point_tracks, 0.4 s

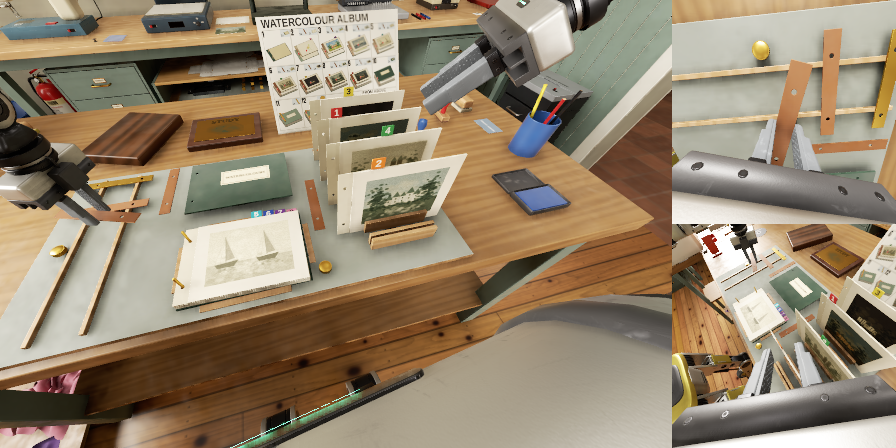R 129 -170 317, -70 36 61, 13 -78 61, 30. L -468 -21 467, 0 62 79, 7 -79 61, 23. Base. Head -20 52. Camera 434, 0 -62 -79
0: (545.1, 12.9, 0.243)
1: (434.7, 103.4, 0.301)
2: (430.4, 86.2, 0.332)
10: (33.4, 162.1, 0.372)
11: (101.7, 204.3, 0.480)
12: (86.7, 220.9, 0.453)
base: (0.000, 0.000, 0.000)
head: (-0.350, 0.907)

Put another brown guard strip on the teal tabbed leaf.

0: (545.2, 13.0, 0.243)
1: (434.8, 103.4, 0.301)
2: (430.4, 86.2, 0.332)
10: (45.7, 167.5, 0.355)
11: (111.3, 214.9, 0.455)
12: (101.5, 222.6, 0.443)
